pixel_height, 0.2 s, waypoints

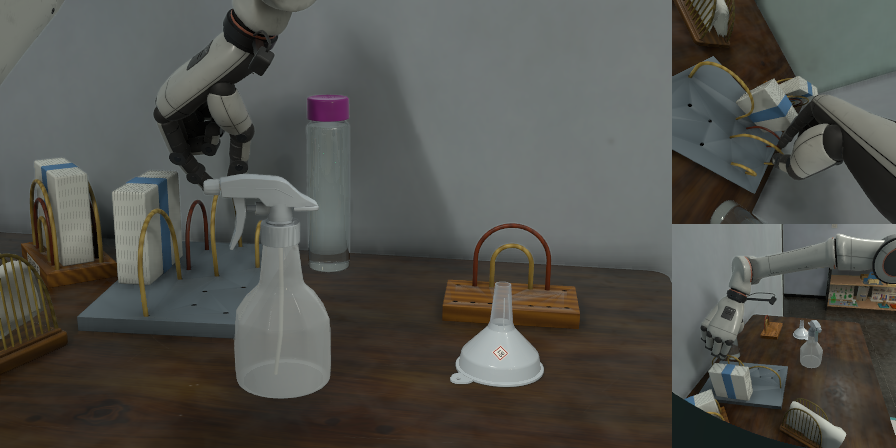R -152 269 1172, 17 92 35, -98 11 17, 3, tips 21 49 176, 22 84 178, 9 62 105, -14 57 94, -30 55 85. Camera 400, 0 27 96, 100 1 0

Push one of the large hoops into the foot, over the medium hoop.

R218177130500500500497t500504500i500494500m500499499r500500500l500500500
